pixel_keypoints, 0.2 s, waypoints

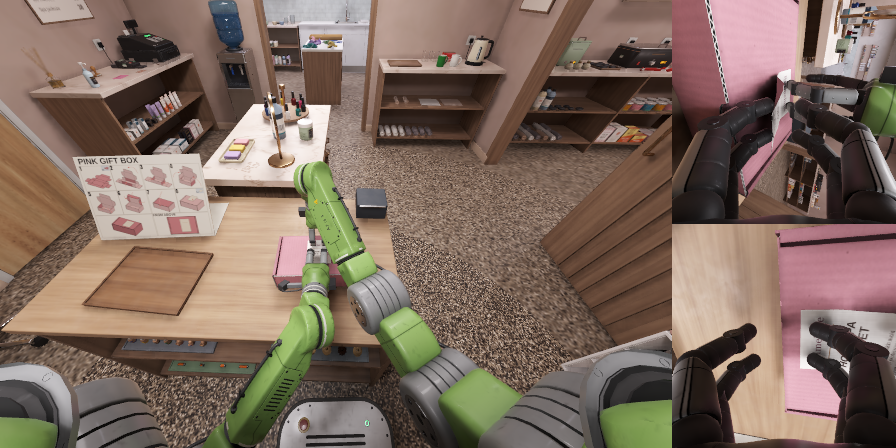R -55 29 749, 0 54 84, 2 84 -54, 52, tips 18 -35 147, 18 33 147, -18 33 147, -18 -34 147. L -51 103 660, -1 -37 93, -1 -93 -37, 19, tips 18 18 147, 18 -18 147, -18 -19 147, -18 17 147. Base. Camera 660, 0 -69 -73

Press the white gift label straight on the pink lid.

R480486515483500516483532510t500500500i500505502m500507502r500500500 L474590498482542496482563500t500504500i500496500m500490499r500504500 B500500500
